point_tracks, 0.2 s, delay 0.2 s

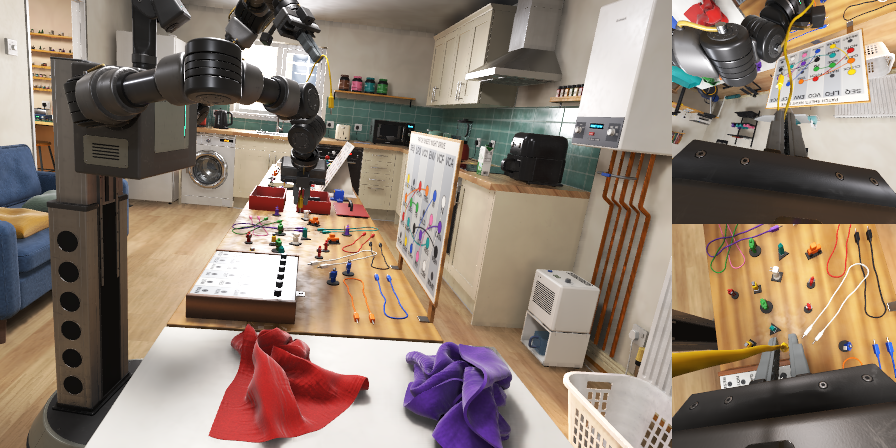R -93 -65 1204, -13 70 70, 99 8 10, 14. L -47 -402 1096, 50 84 -22, 58 -13 80, 3. Base. Camera 1215, 10 -97 -23
0: (303.3, 162.2, 1.119)
1: (293.3, 197.8, 1.202)
2: (306.3, 198.9, 1.205)
10: (291.3, 18.2, 1.122)
11: (318.2, 55.8, 1.105)
12: (312.4, 54.3, 1.087)
base: (0.000, 0.000, 0.000)

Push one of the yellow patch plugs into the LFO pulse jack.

0: (303.3, 161.9, 1.122)
1: (291.4, 198.0, 1.202)
2: (308.2, 199.5, 1.206)
10: (291.3, 18.2, 1.122)
11: (317.8, 55.7, 1.103)
12: (312.7, 54.4, 1.087)
